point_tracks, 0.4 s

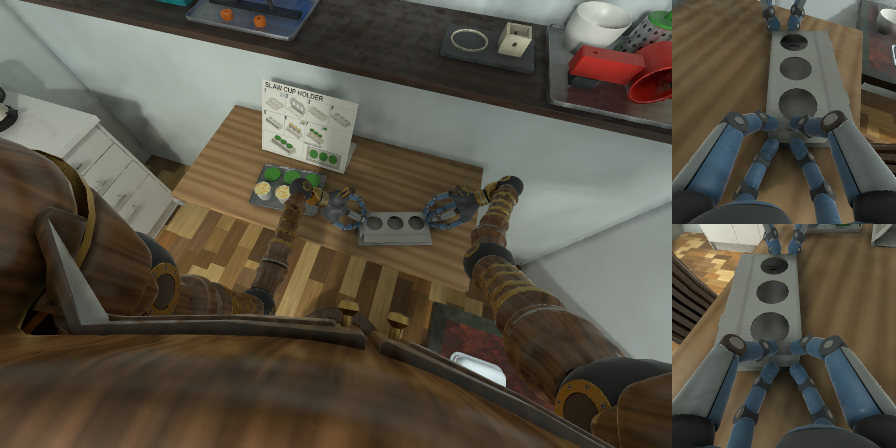R 381 -28 1039, -76 34 55, 45 -33 83, 34, tips 0 -26 179, 25 0 179, -1 28 179, -25 0 179. L 96 -26 1038, 77 33 55, 46 33 -83, 31, tips 0 25 179, 25 0 179, 0 -26 179, -26 0 179. Camera 1821, 0 -43 -90
0: (459.6, 204.7, 0.972)
1: (428.1, 218.2, 1.016)
2: (430.1, 214.0, 1.061)
3: (0.000, -0.026, 0.179)
4: (0.025, 0.000, 0.179)
5: (-0.001, 0.028, 0.179)
6: (-0.025, 0.000, 0.179)
10: (336.1, 205.8, 0.971)
11: (362.3, 218.6, 1.016)
12: (355.4, 214.7, 1.059)
13: (0.000, 0.025, 0.179)
14: (0.025, 0.000, 0.179)
15: (0.000, -0.026, 0.179)
16: (-0.026, 0.000, 0.179)

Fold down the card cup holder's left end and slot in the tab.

0: (458.3, 204.8, 0.973)
1: (426.8, 218.2, 1.017)
2: (428.8, 214.1, 1.061)
5: (0.000, 0.027, 0.179)
6: (-0.025, -0.001, 0.178)
10: (337.6, 205.7, 0.972)
11: (363.8, 218.6, 1.016)
12: (356.7, 214.5, 1.061)
13: (0.000, 0.025, 0.178)
14: (0.025, 0.000, 0.178)
15: (-0.001, -0.028, 0.180)
